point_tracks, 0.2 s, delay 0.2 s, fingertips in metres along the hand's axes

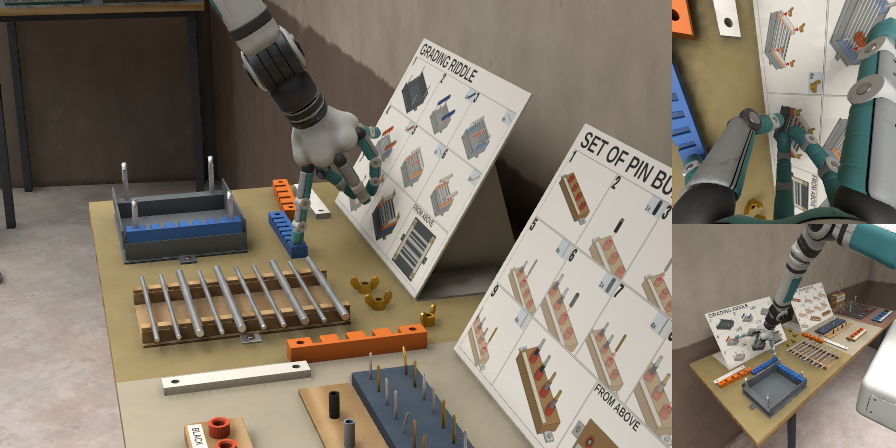R 35 -49 1645, 47 69 55, 72 6 -69, 12, tips 0 -14 146, 111 -36 131, 8 11 147, -8 11 147, -113 -37 129. Base. Camera 578, -1 -94 -33
0: (319.4, 129.9, 1.579)
1: (350.6, 189.5, 1.656)
2: (366.7, 190.3, 1.634)
3 thumb: (0.000, -0.014, 0.146)
4 index: (0.111, -0.036, 0.131)
5 middle: (0.008, 0.011, 0.147)
6 ring: (-0.008, 0.011, 0.147)
7 little: (-0.113, -0.037, 0.129)
base: (0.000, 0.000, 0.000)

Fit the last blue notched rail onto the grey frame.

0: (334.8, 138.8, 1.539)
1: (366.8, 198.7, 1.617)
2: (383.5, 199.5, 1.595)
3 thumb: (0.000, -0.013, 0.146)
4 index: (0.113, -0.036, 0.129)
5 middle: (0.008, 0.012, 0.147)
6 ring: (-0.008, 0.012, 0.147)
7 little: (-0.107, -0.032, 0.135)
